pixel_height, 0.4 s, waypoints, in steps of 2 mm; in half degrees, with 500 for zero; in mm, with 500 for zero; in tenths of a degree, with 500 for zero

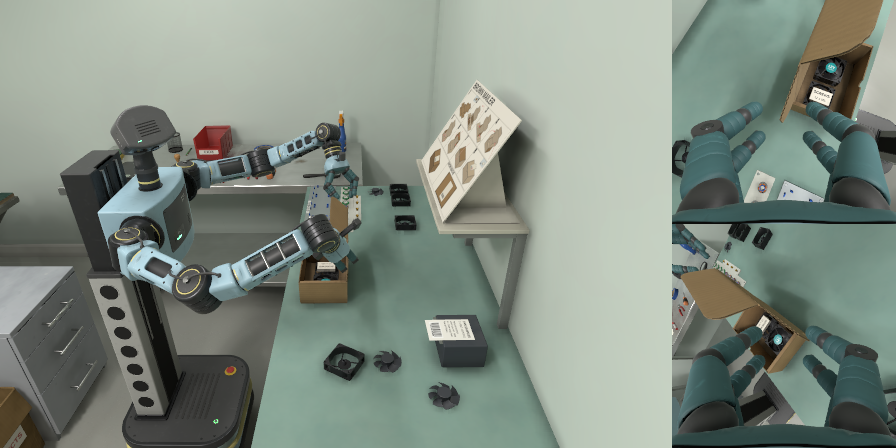R -5 665 1023, 21 69 70, 57 50 -66, 45, tips 18 -30 131, 19 31 131, -19 30 131, -19 -30 131. L 9 669 1388, 22 80 -55, -94 2 -35, 44, tips 19 30 131, 19 -30 132, -19 -30 131, -19 30 131. Base. Camera 1698, -1 49 87, 100 3 0

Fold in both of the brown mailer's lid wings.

R342251515465454456501t500500500i500501500m500500500r500500500 L343194515500500500499t500500500i500500500m500500500r500500500 B500500500
